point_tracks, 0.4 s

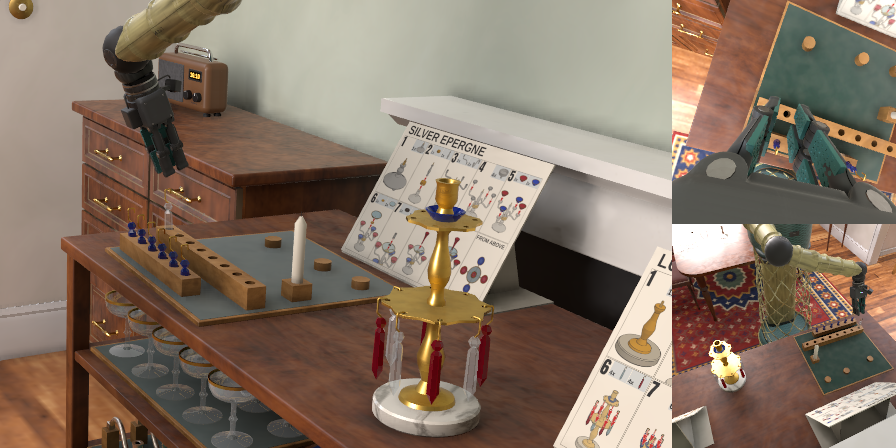R -316 -119 2124, 26 85 46, 56 25 -79, 22. Base. Camera 657, 7 -96 -26
0: (147.1, 103.6, 2.069)
1: (163.7, 158.2, 2.140)
2: (173.5, 162.7, 2.107)
base: (0.000, 0.000, 0.000)

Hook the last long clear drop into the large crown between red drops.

0: (135.6, 118.5, 2.098)
1: (154.9, 171.1, 2.169)
2: (163.4, 176.1, 2.135)
